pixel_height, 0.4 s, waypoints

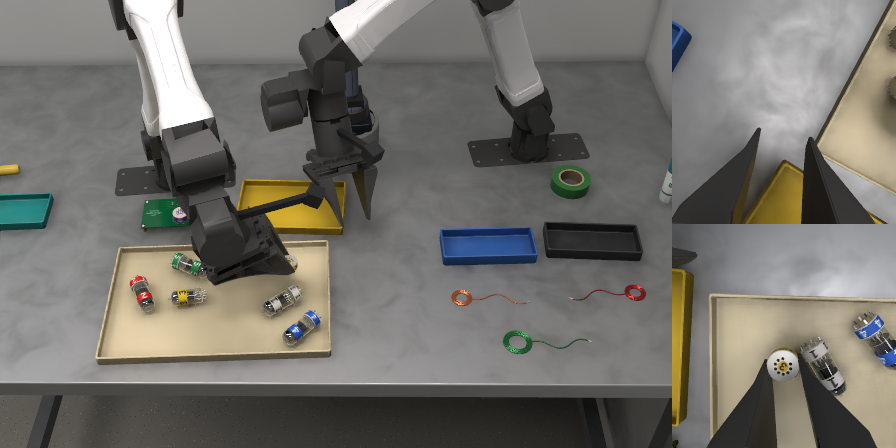R -92 898 835, 32 94 11, 25 2 -97, 24. L 5 891 920, 14 91 -39, -94 0 -33, 39. Camera 955, -2 70 71, 100 2 0

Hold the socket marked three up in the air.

R294264023500506500490 L353214065500500500499
